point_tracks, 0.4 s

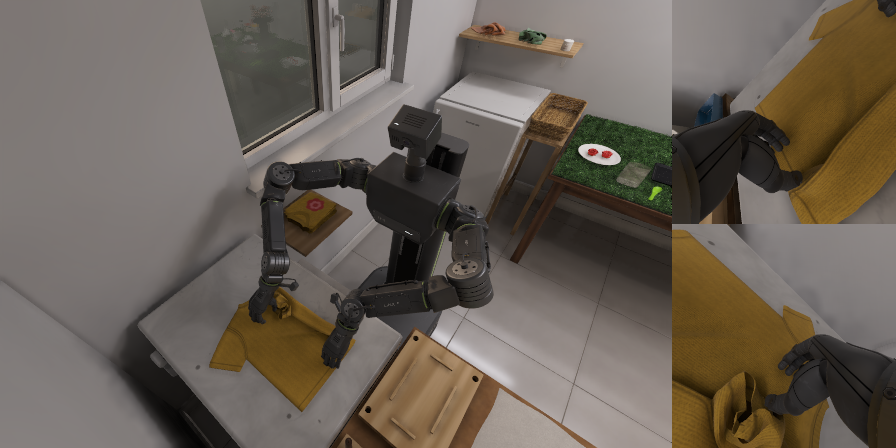R -220 295 1063, 9 64 76, -65 61 -44, 36, tips 13 15 105, 18 63 105, 3 64 105, -10 64 102, -23 66 91. L -4 383 975, 9 64 77, 65 -62 44, 36, tips 12 -15 104, 18 -64 105, 3 -64 105, -11 -64 102, -23 -66 92. Base. Camera 1843, -3 -69 -72
0: (257.6, 296.2, 0.972)
1: (273.7, 307.3, 1.076)
2: (260.9, 320.0, 1.051)
3: (0.013, 0.015, 0.105)
4: (0.018, 0.063, 0.105)
5: (0.003, 0.064, 0.105)
6: (-0.010, 0.064, 0.102)
7: (-0.023, 0.066, 0.091)
10: (329.6, 336.1, 0.883)
11: (339.9, 343.7, 0.987)
12: (327.5, 358.6, 0.963)
13: (0.012, -0.015, 0.104)
14: (0.018, -0.064, 0.105)
15: (0.003, -0.064, 0.105)
16: (-0.011, -0.064, 0.102)
17: (-0.023, -0.066, 0.092)
base: (0.000, 0.000, 0.000)

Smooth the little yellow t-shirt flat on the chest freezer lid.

0: (258.6, 289.1, 0.958)
1: (272.6, 303.2, 1.060)
2: (259.9, 315.5, 1.032)
3: (0.013, 0.017, 0.105)
4: (0.018, 0.062, 0.105)
5: (0.003, 0.063, 0.105)
6: (-0.010, 0.063, 0.102)
7: (-0.024, 0.065, 0.092)
10: (332.2, 330.4, 0.876)
11: (339.6, 341.1, 0.978)
12: (327.8, 355.7, 0.950)
13: (0.012, -0.017, 0.104)
14: (0.018, -0.062, 0.105)
15: (0.003, -0.063, 0.105)
16: (-0.011, -0.062, 0.102)
17: (-0.023, -0.064, 0.092)
